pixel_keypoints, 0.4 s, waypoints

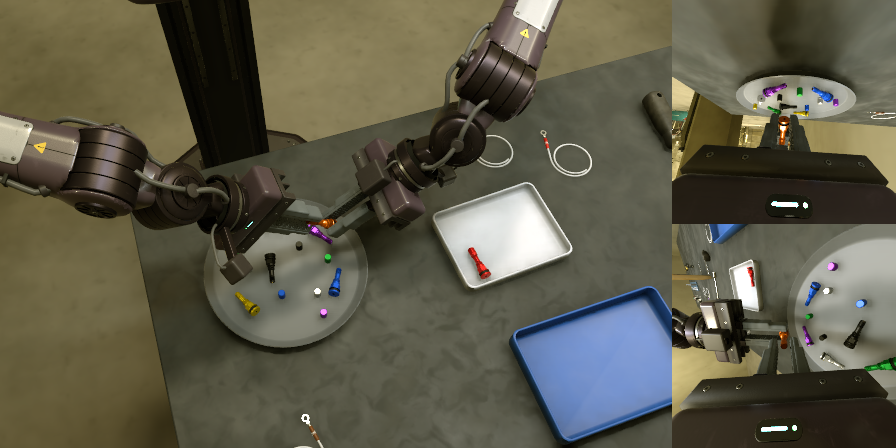R -40 -5 833, 68 12 72, -63 61 49, 17. L -2 -2 865, -73 52 43, 32 83 -46, 15. Base. Camera 824, 1 -48 -88

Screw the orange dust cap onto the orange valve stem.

R398475500470472513468513486 L565424500500504504496486496 B500500500
